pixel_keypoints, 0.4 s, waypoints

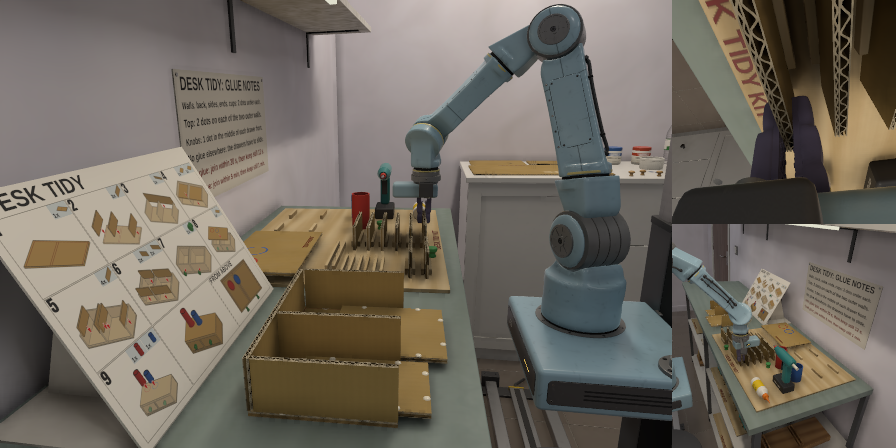R 216 -15 1151, 3 96 26, -99 -1 15, 6. Base. Camera 1205, -3 -96 -26

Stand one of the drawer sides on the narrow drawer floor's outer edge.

R588384451592462453584462453
